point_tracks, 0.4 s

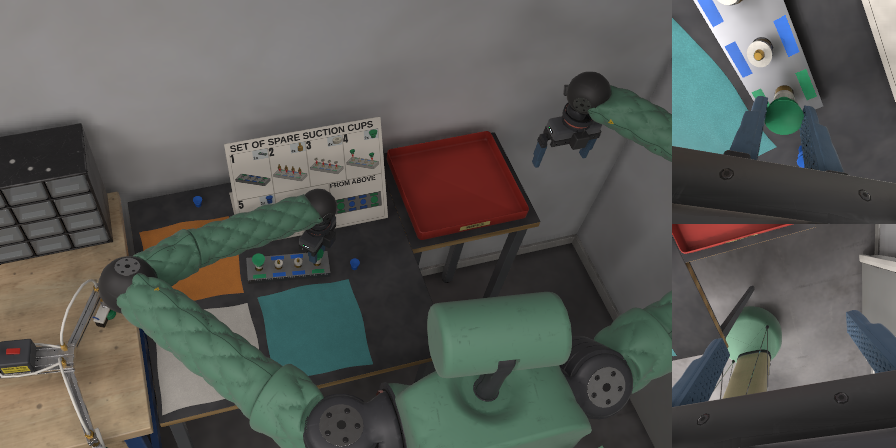R 521 -157 1747, -4 57 82, 96 -20 18, 110. L -50 77 1986, -4 57 82, 50 -70 51, 31. Base. Camera 2602, 4 -57 -82
0: (575.0, 120.4, 1.648)
1: (533.8, 160.6, 1.736)
2: (584.8, 150.6, 1.759)
10: (316.9, 226.4, 1.887)
11: (321.1, 245.1, 1.999)
12: (311.1, 259.1, 1.973)
base: (0.000, 0.000, 0.000)

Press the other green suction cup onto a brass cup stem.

0: (574.9, 120.4, 1.649)
1: (533.7, 160.6, 1.736)
2: (584.7, 150.6, 1.759)
10: (317.0, 227.7, 1.891)
11: (318.1, 250.5, 1.995)
12: (314.2, 256.0, 1.985)
